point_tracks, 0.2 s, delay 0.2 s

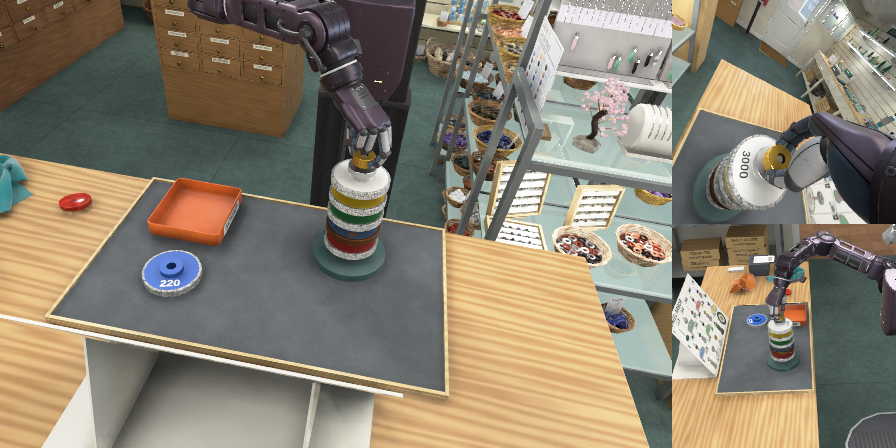R 46 -112 773, -10 74 66, 78 47 -41, 29, tips 13 19 105, 21 60 106, 5 60 105, -8 34 50, -18 33 45. Base. Camera 661, 10 -75 -66
0: (374.8, 84.7, 0.693)
1: (351.4, 147.7, 0.783)
2: (375.4, 160.1, 0.763)
3: (0.013, 0.019, 0.105)
4: (0.021, 0.060, 0.106)
5: (0.005, 0.060, 0.105)
6: (-0.008, 0.034, 0.050)
7: (-0.018, 0.033, 0.045)
base: (0.000, 0.000, 0.000)

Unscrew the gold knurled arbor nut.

0: (374.4, 84.9, 0.693)
1: (353.0, 152.7, 0.773)
2: (373.7, 155.5, 0.773)
3: (0.013, 0.032, 0.102)
4: (0.019, 0.051, 0.104)
5: (0.005, 0.053, 0.103)
6: (-0.008, 0.034, 0.048)
7: (-0.018, 0.034, 0.043)
